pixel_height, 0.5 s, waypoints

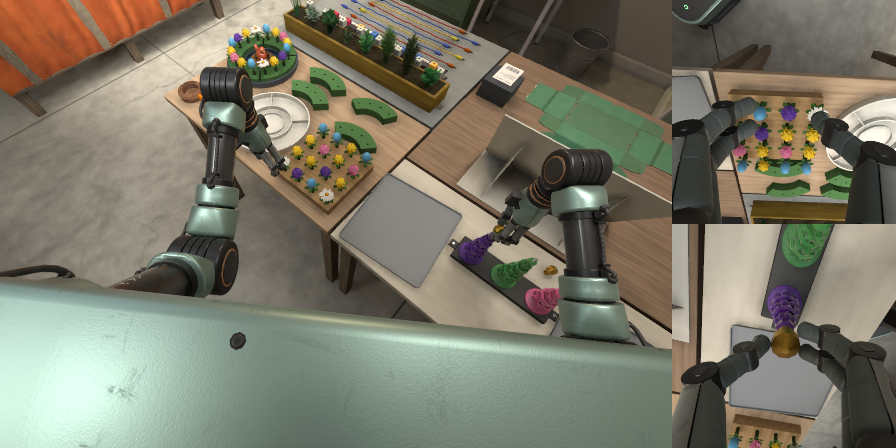R 403 625 291, 0 100 0, -38 0 -93, 25, tips 0 -21 145, 12 20 147, -12 21 147. L -177 586 462, 8 99 8, -74 1 67, 50, tips 0 34 146, 12 -33 147, -12 -33 147. Base. Camera 815, 0 90 44, 100 0 0

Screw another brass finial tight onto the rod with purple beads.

R501227190501546500479t500515495i500489496m500489496 L266161229500500500501t500500500i500500500m500500500 B500500500
